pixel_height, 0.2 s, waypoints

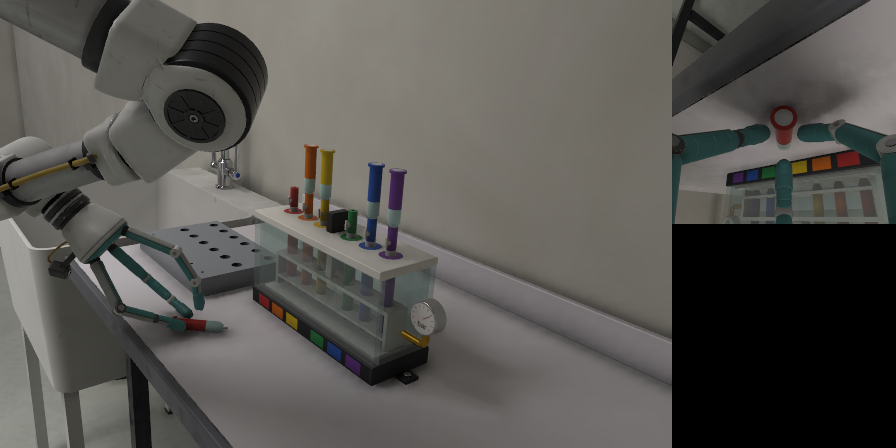R -196 382 739, 73 68 -1, 35 -37 86, 28, tips 0 -21 200, 17 10 199, -18 10 199. Base. Camera 411, 2 30 95, 100 -5 0

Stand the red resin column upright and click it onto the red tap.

R186319017500500500500t500500500i500500500m500500500 B500500500
